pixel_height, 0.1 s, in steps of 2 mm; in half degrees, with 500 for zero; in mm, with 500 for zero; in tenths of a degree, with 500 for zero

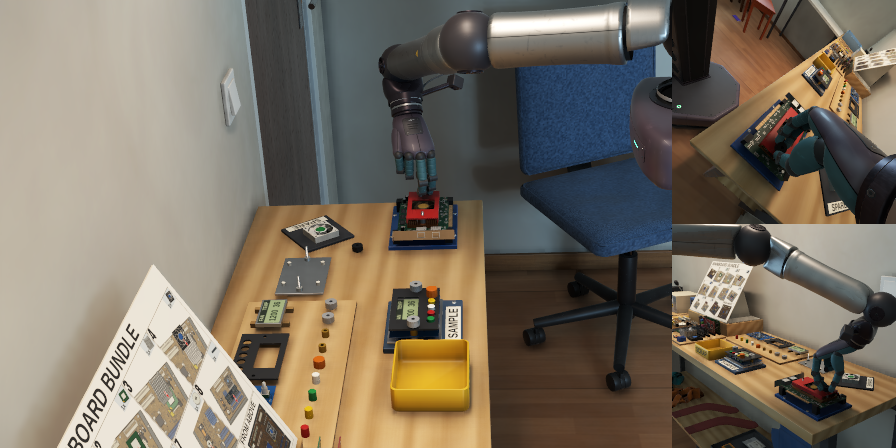R 96 873 1894, -1 100 1, 13 1 -99, 10, tips 15 35 124, 24 59 125, 6 60 124, -10 43 56, -22 42 51. Base. Camera 1756, -4 44 90, 100 8 0

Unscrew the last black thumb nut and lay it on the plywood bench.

R422186442500422500490t501523490i498489496m500491496r500500500l501499501 B500500500
